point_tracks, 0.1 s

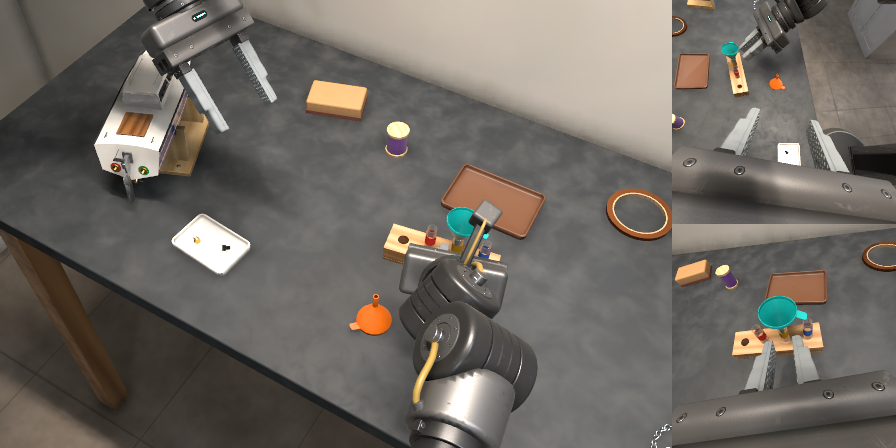R 149 39 886, 20 -20 96, 97 20 -16, 22. L -106 -132 812, 48 84 24, -73 54 -42, 59. Camera 799, 0 -62 -78
0: (451.4, 282.2, 0.771)
1: (438.5, 251.5, 0.889)
2: (472.3, 258.5, 0.883)
10: (184.9, 10.1, 0.784)
11: (213.3, 123.6, 0.795)
12: (268.3, 90.8, 0.829)

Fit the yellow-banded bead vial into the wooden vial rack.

0: (449.1, 279.2, 0.737)
1: (422.4, 247.0, 0.860)
2: (490.6, 263.5, 0.845)
10: (184.9, 10.0, 0.784)
11: (213.2, 123.5, 0.796)
12: (268.2, 90.8, 0.829)
